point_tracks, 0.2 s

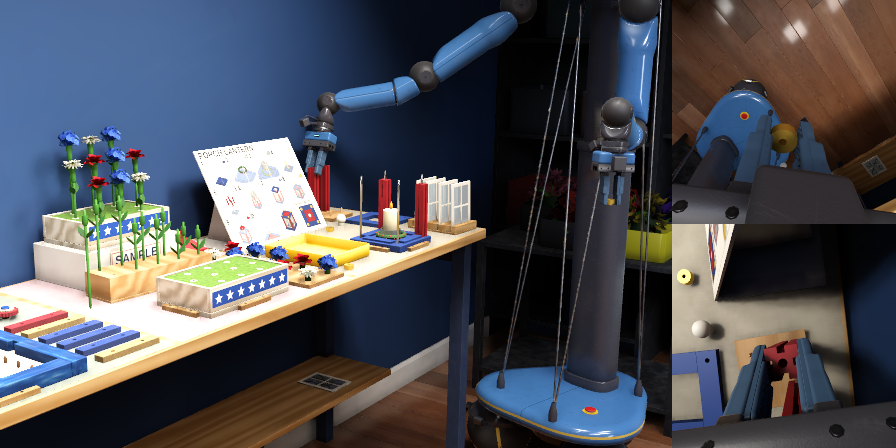R -72 -171 2899, -21 97 -15, -85 -11 52, 25. L 701 -62 2326, -3 99 15, -99 -2 -10, 24. Base. Camera 1425, 0 -98 -21
0: (320.6, 133.5, 2.917)
1: (318.4, 169.8, 2.887)
2: (306.6, 168.8, 2.911)
10: (613.0, 151.9, 2.308)
11: (601.1, 198.7, 2.324)
12: (617.6, 199.0, 2.329)
base: (0.000, 0.000, 0.000)

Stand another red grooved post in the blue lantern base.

0: (320.5, 130.5, 2.915)
1: (317.2, 166.7, 2.887)
2: (307.7, 165.9, 2.906)
10: (613.0, 151.9, 2.308)
11: (605.5, 198.8, 2.325)
12: (613.2, 198.9, 2.327)
